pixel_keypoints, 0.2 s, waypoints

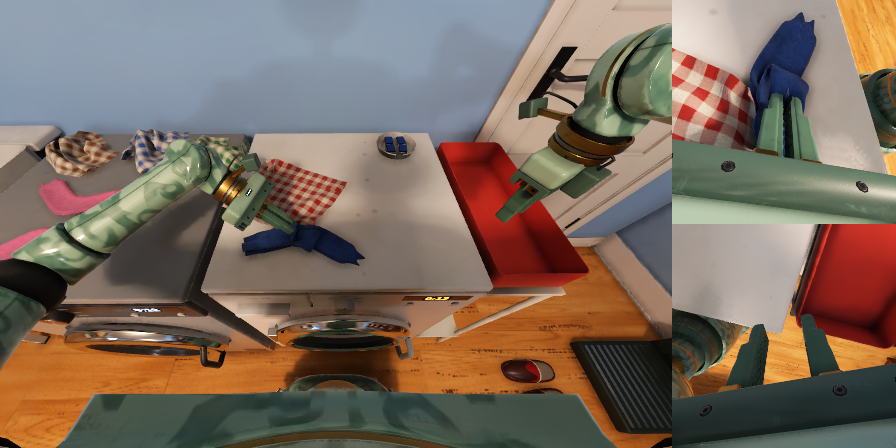R 305 -25 385, -1 58 82, 87 -39 29, 32. L -102 5 488, 75 54 39, -27 78 -56, 5. Base. Head 0 54. Camera 1295, 0 -58 -81

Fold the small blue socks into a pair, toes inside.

R736389501 L399454515445511510451494517 B500500500
